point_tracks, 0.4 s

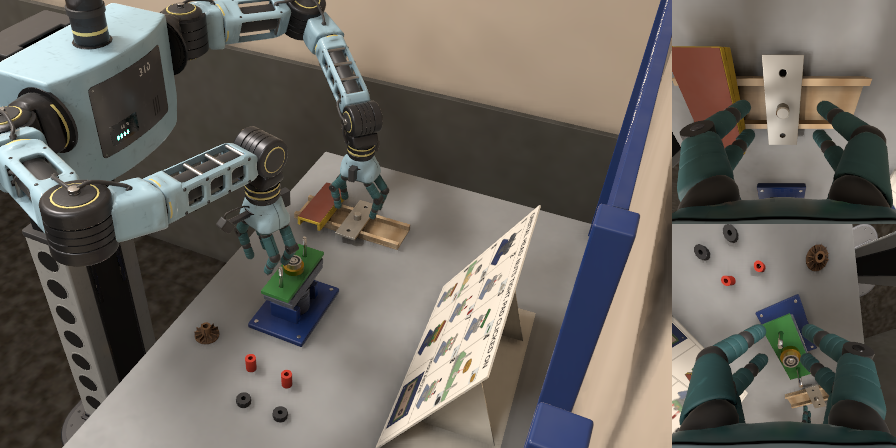R -123 56 1262, -1 77 63, -67 -47 57, 37, tips 19 -26 131, 19 26 131, -19 27 131, -19 -27 131. L 52 -45 1596, -1 78 63, 90 28 -33, 68, tips 19 42 131, 19 -43 131, -19 -42 131, -19 42 131. Base. Camera 1035, 1 -78 -63
0: (262.5, 201.3, 1.186)
1: (276.1, 262.5, 1.245)
2: (256.5, 246.7, 1.278)
3: (0.019, -0.026, 0.131)
4: (0.019, 0.026, 0.131)
5: (-0.019, 0.027, 0.131)
6: (-0.019, -0.027, 0.131)
10: (359.7, 158.6, 1.521)
11: (375.7, 208.3, 1.582)
12: (340.2, 197.6, 1.611)
13: (0.019, 0.042, 0.131)
14: (0.019, -0.043, 0.131)
15: (-0.019, -0.042, 0.131)
16: (-0.019, 0.042, 0.131)
base: (0.000, 0.000, 0.000)

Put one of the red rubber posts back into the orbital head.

0: (245.6, 234.7, 1.164)
1: (266.6, 287.8, 1.239)
2: (234.3, 286.2, 1.241)
4: (0.019, 0.027, 0.131)
10: (359.5, 158.6, 1.521)
11: (375.5, 208.2, 1.582)
12: (340.2, 197.6, 1.611)
14: (0.019, -0.042, 0.131)
16: (-0.019, 0.043, 0.131)
